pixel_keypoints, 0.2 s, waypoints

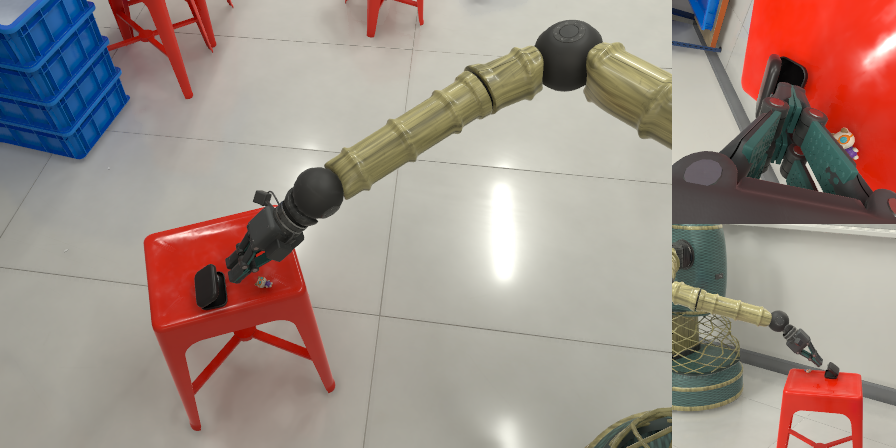R -187 82 1068, -68 58 44, 68 28 68, 0. Camera 1419, -3 -60 -80

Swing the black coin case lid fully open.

R440525516392571508399575509
